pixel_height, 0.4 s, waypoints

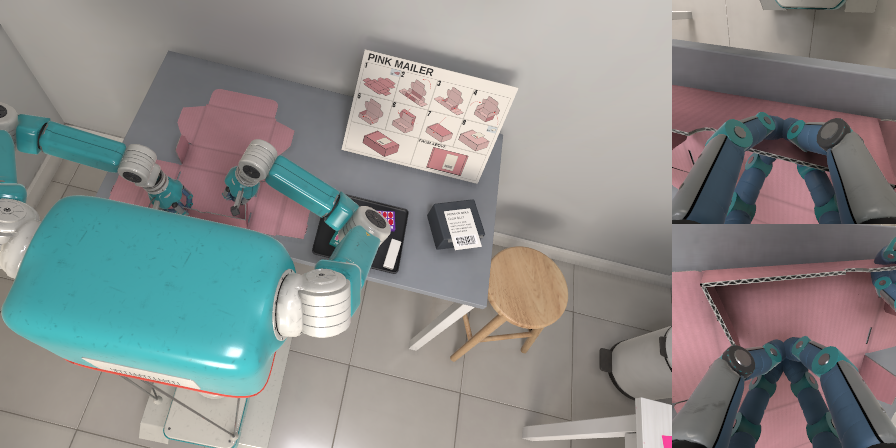R -145 1151 602, -33 94 7, -52 -24 82, 0, tips 0 -6 124, 7 0 125, 0 6 124, -8 0 125. L -276 1200 577, 31 95 -5, -78 22 -59, 1, tips 0 5 122, 6 0 122, 0 -9 122, -10 0 120. Base. Camera 1256, 9 90 42, 99 -10 0

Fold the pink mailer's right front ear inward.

R233194105500500502500t500506496i491500495m500493496r508500495 L182211049499500501499t500480485i471500476m500528479r525500482 B500500500
